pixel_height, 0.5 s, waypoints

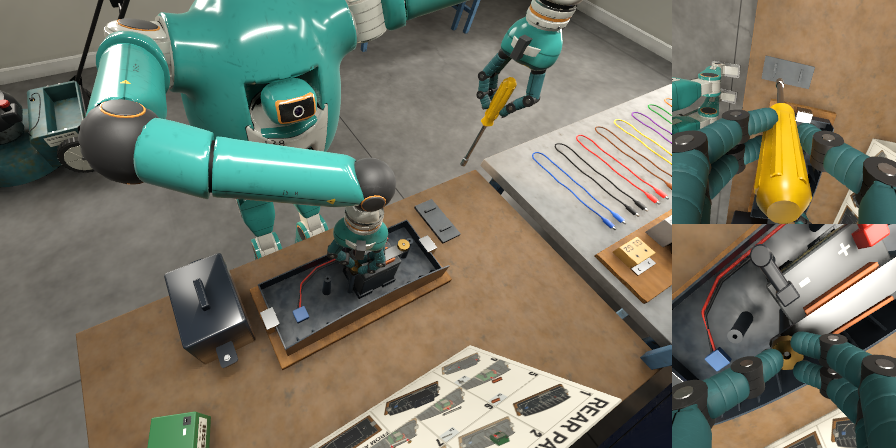R 72 582 297, 2 100 0, 100 -2 -8, 6, tips 0 -9 141, 12 13 145, -12 14 145. L 327 378 532, 0 100 0, 61 0 -79, 13, tips 0 16 145, 12 -12 145, -12 -16 146. Base. Camera 742, 5 83 55, 100 -6 0

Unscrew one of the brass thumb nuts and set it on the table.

R355264157500362501494t500510495i500488495m500488495 L498103364499499500487t500482492i500512495m500519492 B499499500
